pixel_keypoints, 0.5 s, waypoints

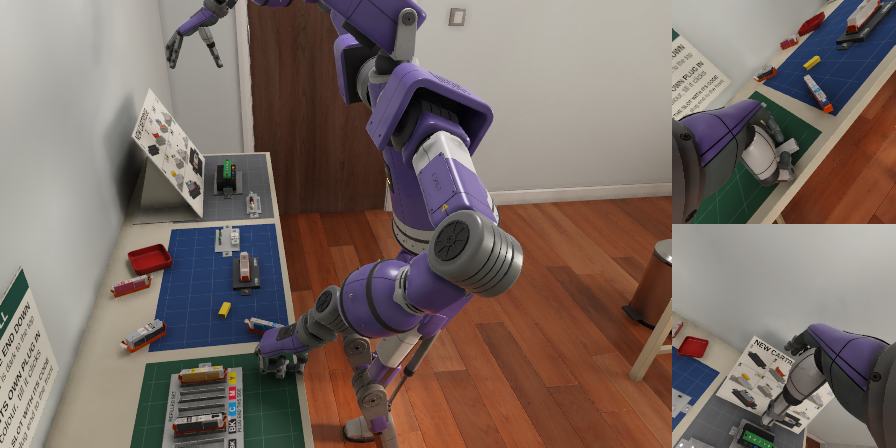R -364 -417 1305, -4 85 52, -98 6 -17, 96, tips 15 -12 123, 21 106 124, 4 106 125, -13 107 122. L -109 289 991, -8 85 53, 98 16 -12, 8, tips 18 -30 107, 18 -64 108, 6 -43 74, -10 -40 66. Base. Camera 773, 4 -85 -52

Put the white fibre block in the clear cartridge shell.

R355186500 L446651501449719501440715500t500497500i501508500m500500500r500501499 B500500500
